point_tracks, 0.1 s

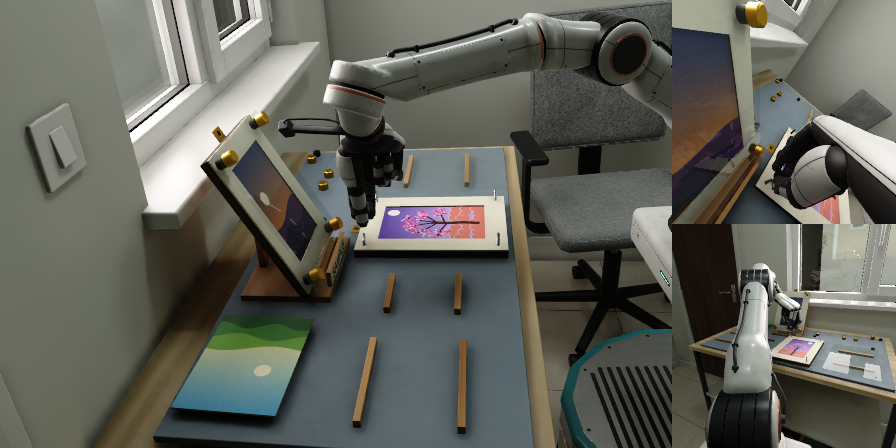R 47 -21 1176, 10 89 45, 9 -46 89, 6, tips 21 53 176, 34 80 178, 9 81 177, -14 60 79, -31 60 72. Base. Camera 632, -10 -88 -47
0: (355.7, 147.5, 1.122)
1: (361.1, 214.5, 1.164)
2: (361.9, 208.0, 1.188)
3: (0.021, 0.053, 0.176)
4: (0.034, 0.080, 0.178)
5: (0.009, 0.081, 0.177)
6: (-0.014, 0.060, 0.079)
7: (-0.031, 0.060, 0.072)
base: (0.000, 0.000, 0.000)

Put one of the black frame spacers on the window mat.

0: (356.6, 155.9, 1.129)
1: (361.9, 221.4, 1.174)
2: (362.5, 216.4, 1.191)
3: (0.023, 0.062, 0.174)
4: (0.032, 0.074, 0.176)
5: (0.009, 0.078, 0.176)
